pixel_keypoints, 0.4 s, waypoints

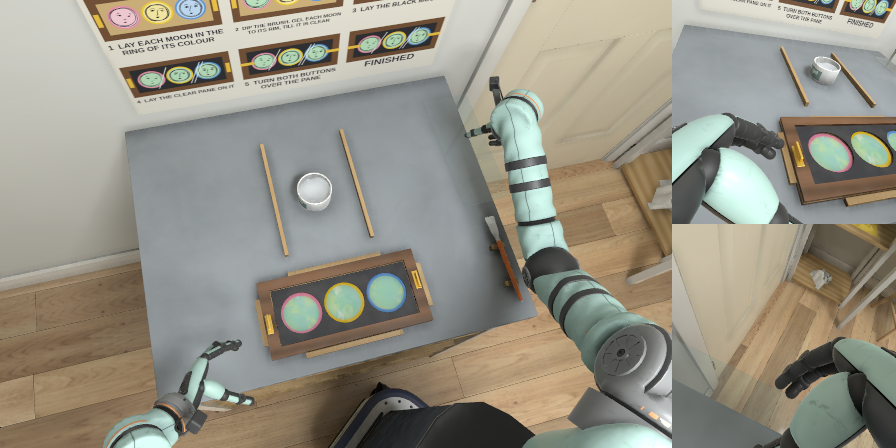R 325 -191 1104, -49 7 87, 87 5 48, 56, tips 13 0 104, 17 68 105, 4 69 105. L -156 244 827, 77 13 63, 33 76 -56, 81, tips 13 10 103, 18 -89 104, 3 -89 106. Base. Camera 980, 6 -36 -93

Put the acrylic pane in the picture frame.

R703365512644362499659371501t500513500i501493499m500495500 L335726500t500500500i500500500m500501500 B500500500
